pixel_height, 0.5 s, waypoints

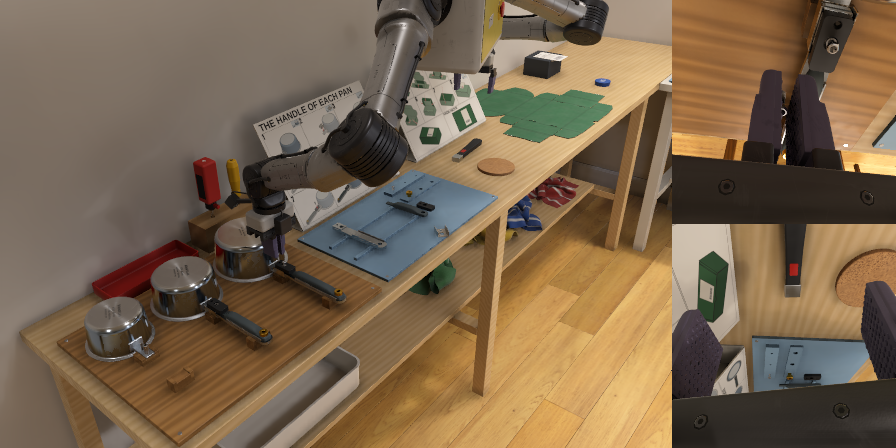R 399 683 1952, -6 99 -13, 91 0 -42, 94. L -169 759 1184, 0 100 0, 66 0 75, 8. Base. Camera 865, -2 51 86, 100 4 0

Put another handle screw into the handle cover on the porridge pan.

R473086182 L216273104500500500493 B500500500
